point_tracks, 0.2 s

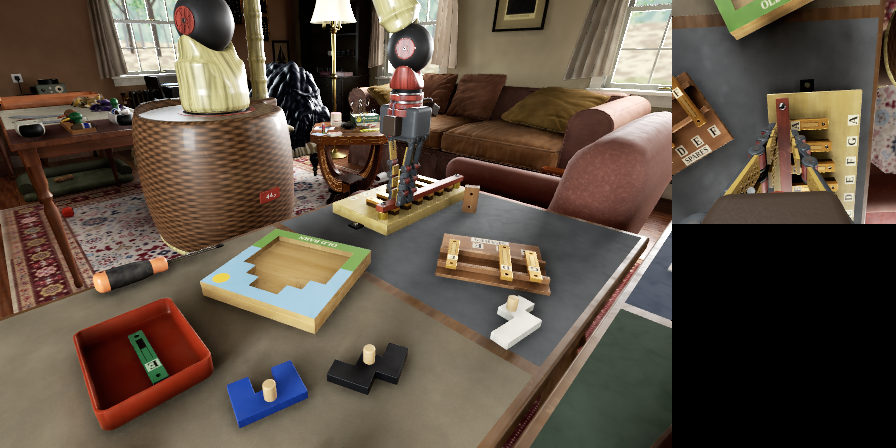R 135 -66 782, 0 91 42, -66 -32 68, 19. Camera 348, -1 -90 -43
0: (402.5, 135.3, 0.732)
1: (405.4, 194.5, 0.769)
2: (391.2, 189.8, 0.796)

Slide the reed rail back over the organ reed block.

0: (401.5, 137.0, 0.732)
1: (404.3, 195.5, 0.772)
2: (391.8, 191.3, 0.795)
